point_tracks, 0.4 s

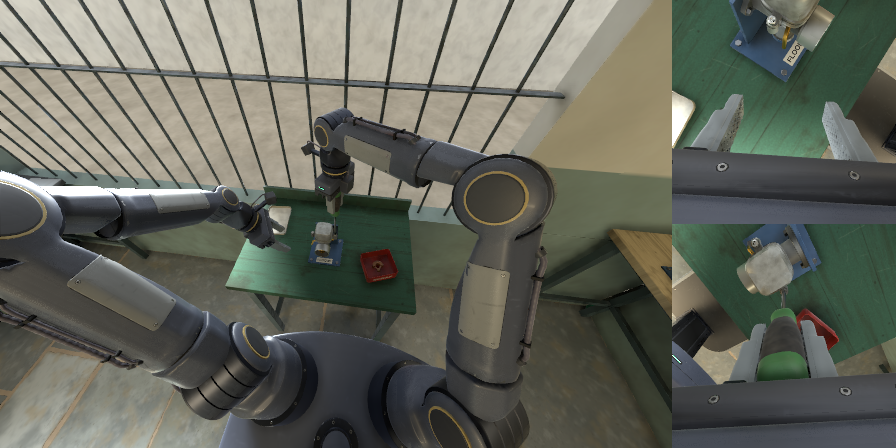R -2 -53 628, -1 61 79, 55 -66 51, 29. L -163 44 687, 47 40 79, 35 74 -58, 70. Base. Head 9 52. Camera 1534, 0 -61 -79
0: (334.4, 169.7, 0.534)
1: (329.3, 209.4, 0.616)
2: (338.9, 198.8, 0.641)
10: (252.0, 221.7, 0.592)
11: (285.1, 249.2, 0.661)
12: (278.9, 226.4, 0.713)
base: (0.000, 0.000, 0.000)
head: (0.155, 0.907)

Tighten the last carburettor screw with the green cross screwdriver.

0: (334.2, 170.7, 0.536)
1: (327.4, 204.7, 0.630)
2: (341.2, 204.7, 0.631)
10: (252.0, 221.7, 0.592)
11: (285.0, 249.2, 0.661)
12: (278.9, 226.4, 0.713)
